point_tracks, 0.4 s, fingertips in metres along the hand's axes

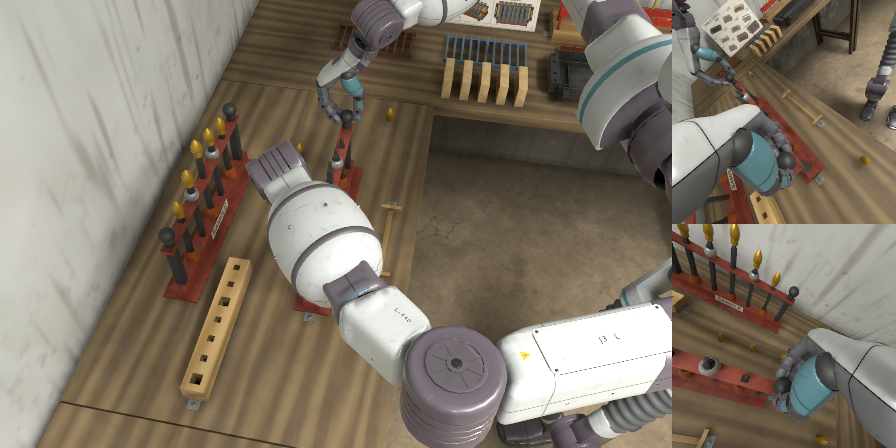R 25 -258 1457, 24 69 68, -89 -13 44, 25, tips 22 36 153, 35 80 155, 9 81 154. L -51 40 1215, -11 79 60, -39 52 -76, 24, tips 21 -36 153, 34 -81 155, 9 -80 155. Camera 1172, 0 -63 -77
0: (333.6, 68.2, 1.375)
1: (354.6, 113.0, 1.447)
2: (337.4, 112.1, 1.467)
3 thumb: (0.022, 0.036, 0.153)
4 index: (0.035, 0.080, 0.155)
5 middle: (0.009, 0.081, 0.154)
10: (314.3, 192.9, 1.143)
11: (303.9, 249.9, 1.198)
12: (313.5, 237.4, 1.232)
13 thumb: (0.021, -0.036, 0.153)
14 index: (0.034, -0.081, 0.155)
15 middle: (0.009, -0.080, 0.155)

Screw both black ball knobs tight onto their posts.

0: (342.9, 63.5, 1.386)
1: (348.7, 115.1, 1.446)
2: (344.7, 109.8, 1.469)
3 thumb: (0.023, 0.051, 0.149)
4 index: (0.032, 0.072, 0.152)
5 middle: (0.009, 0.073, 0.151)
10: (323.9, 200.5, 1.132)
11: (302.1, 243.8, 1.210)
12: (316.5, 242.8, 1.221)
13 thumb: (0.022, -0.045, 0.151)
14 index: (0.033, -0.075, 0.154)
15 middle: (0.009, -0.074, 0.153)
